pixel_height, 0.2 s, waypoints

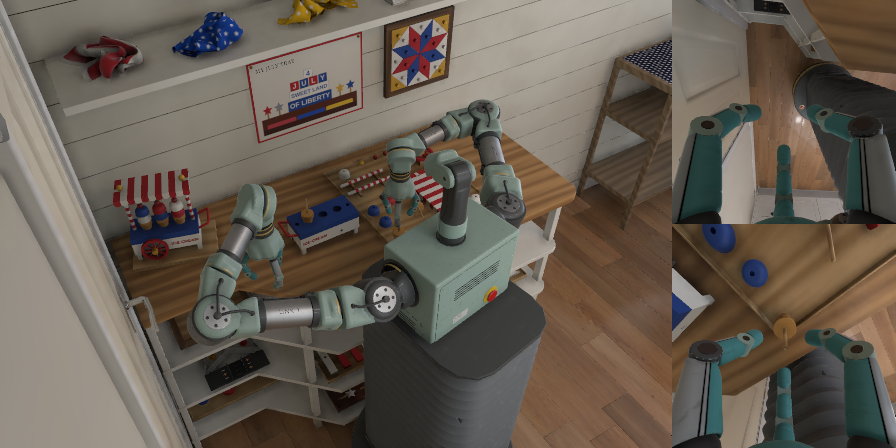R 137 1268 1392, 0 100 0, 77 0 -64, 56, tips 0 -36 147, 31 18 147, -31 18 147. L -216 1115 1020, 0 100 0, 45 0 89, 60, tips 0 38 147, 33 -18 146, -33 -19 147. Base. Camera 1395, -3 68 73, 100 4 0

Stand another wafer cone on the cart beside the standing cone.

R398224084500500500501t500500500i500500500m500500500 L268273280500500500501t500500499i500500500m500501500 B500500500
